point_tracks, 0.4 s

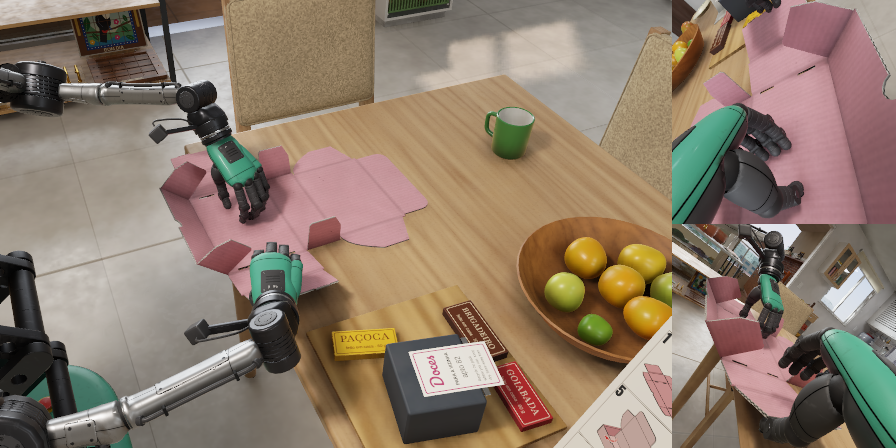R -111 98 1063, -7 26 96, -5 -97 25, 57, tips 15 10 124, 21 82 126, 4 82 125, -12 83 122, -28 84 110. L -191 -28 1276, -2 76 65, -71 -47 52, 38, tips 15 -22 124, 21 -74 125, 4 -75 125, -12 -76 122, -28 -78 109. Base. Camera 1591, 3 -76 -65
0: (262.3, 270.8, 0.947)
1: (265.9, 309.3, 1.053)
2: (264.6, 261.3, 1.073)
3: (0.015, 0.010, 0.124)
4: (0.021, 0.082, 0.126)
5: (0.004, 0.082, 0.125)
6: (-0.012, 0.083, 0.122)
7: (-0.028, 0.084, 0.110)
10: (229.3, 156.5, 1.198)
11: (225.1, 201.5, 1.291)
12: (244.4, 215.3, 1.261)
13: (0.015, -0.022, 0.124)
14: (0.021, -0.074, 0.125)
15: (0.004, -0.075, 0.125)
16: (-0.012, -0.076, 0.122)
17: (-0.028, -0.078, 0.109)
base: (0.000, 0.000, 0.000)

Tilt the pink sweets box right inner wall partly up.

0: (251.2, 212.3, 0.944)
1: (256.0, 265.4, 1.040)
2: (255.1, 220.8, 1.069)
3: (0.015, 0.012, 0.124)
7: (-0.028, 0.085, 0.110)
10: (229.0, 159.9, 1.203)
11: (223.9, 203.9, 1.297)
12: (244.1, 218.6, 1.266)
13: (0.015, -0.019, 0.124)
14: (0.021, -0.075, 0.126)
